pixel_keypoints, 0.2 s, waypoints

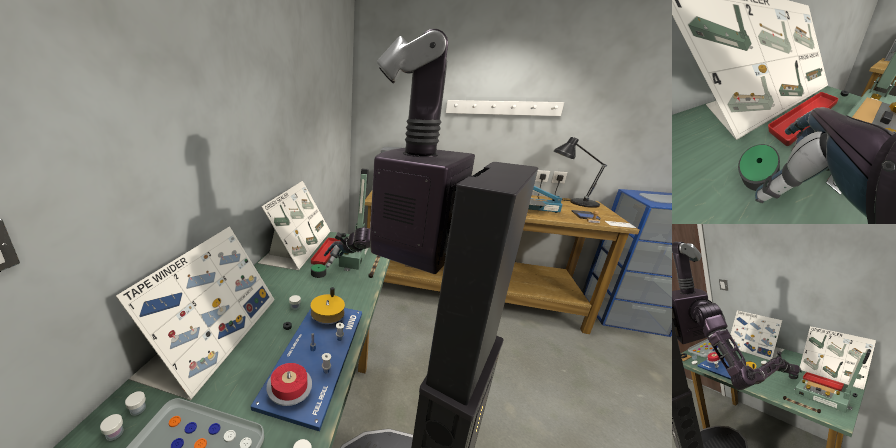R -35 141 1290, -62 75 22, -14 -38 92, 54, tips 13 -6 105, 13 84 105, 6 36 62, -8 34 55, -18 32 50. Base. Camera 686, 1 -93 -38

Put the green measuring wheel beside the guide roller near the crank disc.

R508521501490560506488549497t500500500i500500501m500500500r500500500l500500500 B500500500
